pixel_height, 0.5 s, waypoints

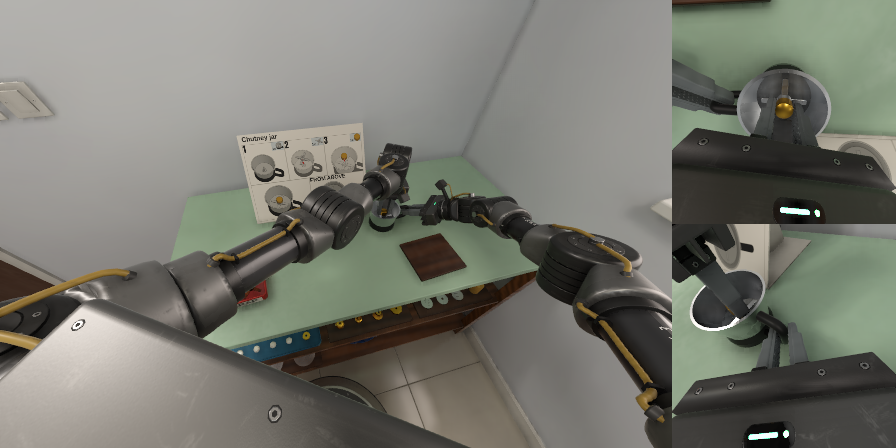R 254 575 566, -69 52 50, 58 -1 81, 13. L 167 559 548, 0 100 0, -100 0 -5, 23. Base. Head 18 49. Camera 620, 0 75 66, 100 0 0

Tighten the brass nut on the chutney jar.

R405209045500500501487 L383210061500637499477 B500500500
